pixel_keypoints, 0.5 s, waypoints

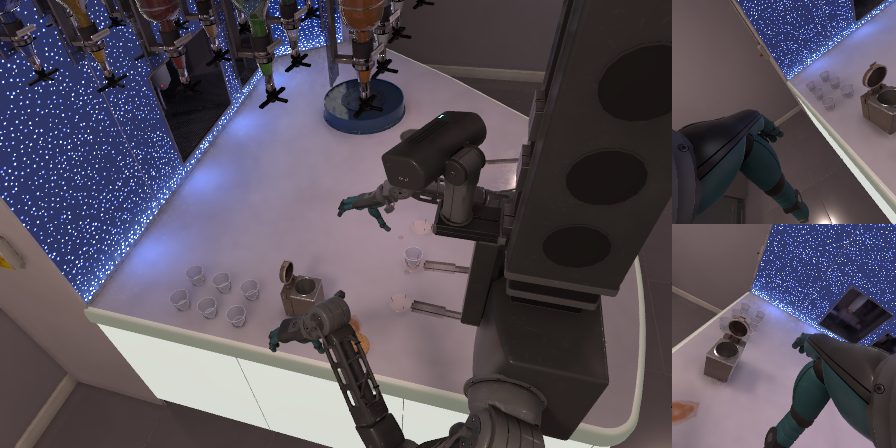R 89 0 1529, 0 72 69, -90 -30 32, 96, tips 16 -36 106, 21 129 107, 4 130 108, -13 131 105. L -95 311 1220, 8 69 72, 96 15 -25, 96, tips 15 12 123, 21 -106 124, 4 -106 125, -13 -107 122. Base. Camera 1453, -8 -69 -72

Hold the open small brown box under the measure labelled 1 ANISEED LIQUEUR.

R519495518519551508499515521t499500500i500500500m500500500r500500500 L456640500 B500500500
